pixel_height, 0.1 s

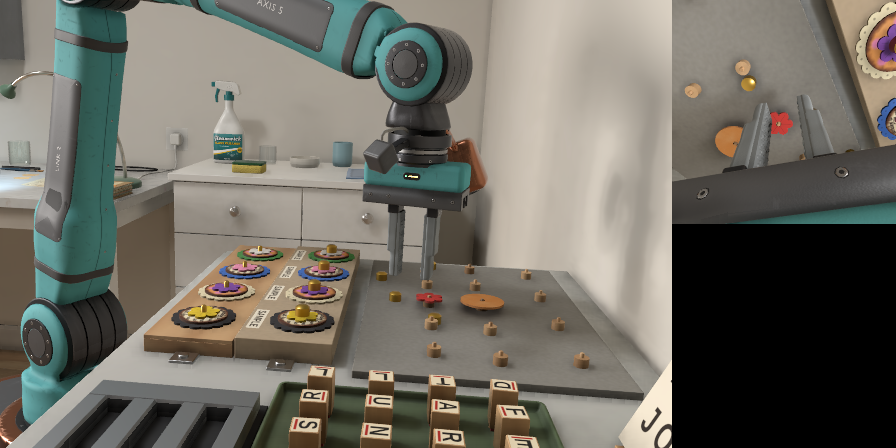R 93 198 723, 0 100 1, -93 -1 36, 25. Camera 264, 1 21 98, 100 -3 0

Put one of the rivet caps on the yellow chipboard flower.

R434291044499500500500
